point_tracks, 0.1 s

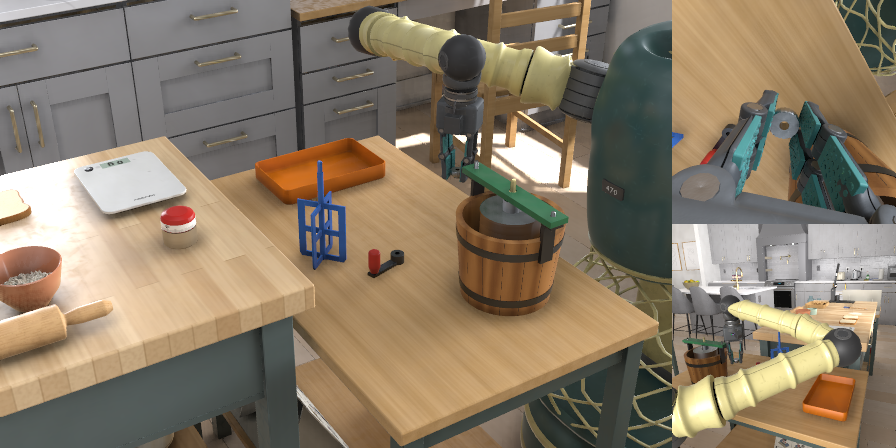R 243 -113 1851, 3 86 50, 91 19 -37, 24. Camera 1010, -2 -86 -50
0: (459.0, 111.2, 1.790)
1: (446.0, 164.8, 1.859)
2: (467.1, 168.5, 1.843)

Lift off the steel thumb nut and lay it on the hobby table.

0: (457.7, 126.4, 1.812)
1: (447.6, 178.6, 1.881)
2: (463.2, 182.8, 1.864)
